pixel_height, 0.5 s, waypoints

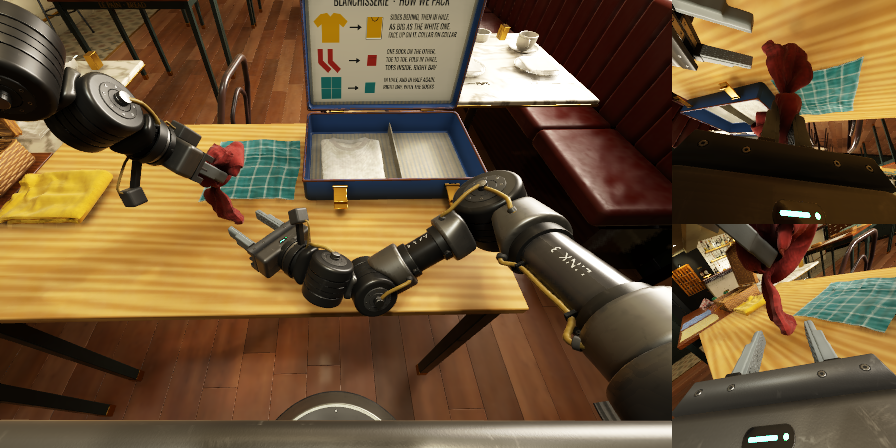R -175 453 351, -77 11 63, 64 14 76, 55. L -226 368 406, 30 85 43, -83 0 56, 11. Base. Head 0 52. Camera 558, 0 79 61, 100 0 0

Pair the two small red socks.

R248225097535495473500 L215173190500500500495 B500500500
